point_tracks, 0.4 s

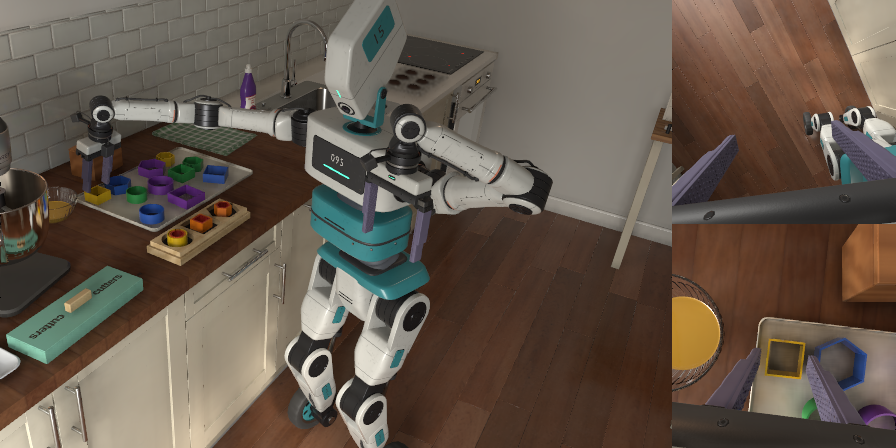R -728 -123 2023, -27 77 57, 50 -40 77, 63. L 114 34 1383, -8 86 50, -66 -42 62, 128. Base. Camera 1017, 8 -86 -50
0: (97.8, 149.4, 1.954)
1: (84.6, 187.3, 1.991)
2: (105.7, 177.7, 2.054)
10: (397.4, 188.0, 1.323)
11: (365.5, 224.5, 1.429)
12: (416.4, 255.4, 1.337)
base: (0.000, 0.000, 0.000)

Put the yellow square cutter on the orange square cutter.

0: (99.6, 156.4, 1.968)
1: (86.5, 194.1, 2.004)
2: (107.1, 184.3, 2.068)
10: (397.4, 187.9, 1.323)
11: (365.4, 224.4, 1.429)
12: (416.4, 255.3, 1.337)
